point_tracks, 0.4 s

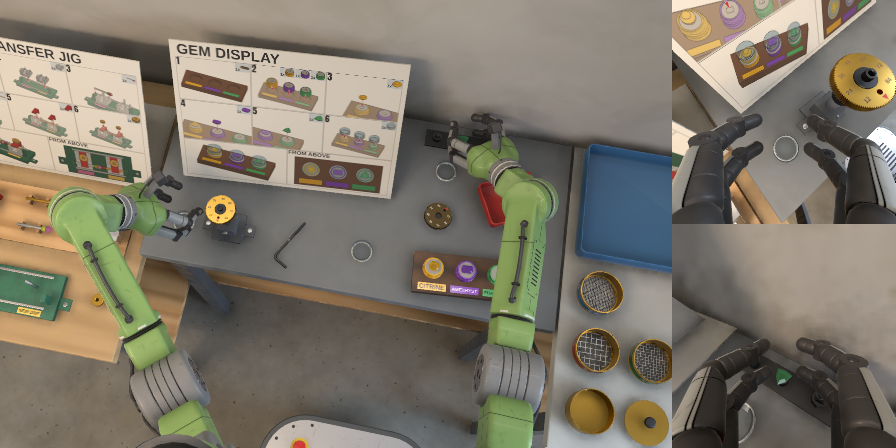R 259 -186 1365, -29 -60 75, 94 -33 11, 28, tips 18 -22 147, 18 22 146, -18 22 147, -18 -22 146. L -293 -35 1301, 44 -9 89, 62 75 -23, 49, tips 18 32 147, 18 -32 147, -18 -32 147, -18 32 147. Base. Camera 1301, 0 -30 -95
0: (493.7, 161.2, 1.276)
1: (454.6, 132.9, 1.363)
2: (476.7, 125.4, 1.368)
3: (0.018, -0.022, 0.147)
4: (0.018, 0.022, 0.146)
5: (-0.018, 0.022, 0.147)
6: (-0.018, -0.022, 0.146)
10: (135.7, 208.7, 1.193)
11: (190.4, 217.7, 1.293)
12: (169.7, 190.9, 1.309)
13: (0.018, 0.032, 0.147)
14: (0.018, -0.032, 0.147)
15: (-0.018, -0.032, 0.147)
16: (-0.018, 0.032, 0.147)
base: (0.000, 0.000, 0.000)

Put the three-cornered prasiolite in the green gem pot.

0: (492.5, 163.7, 1.288)
1: (453.3, 135.7, 1.375)
2: (475.3, 128.0, 1.380)
4: (0.018, 0.022, 0.147)
6: (-0.018, -0.022, 0.147)
10: (135.4, 208.9, 1.193)
11: (190.3, 217.9, 1.292)
12: (169.5, 191.0, 1.308)
14: (0.018, -0.033, 0.147)
15: (-0.018, -0.033, 0.147)
16: (-0.018, 0.033, 0.147)
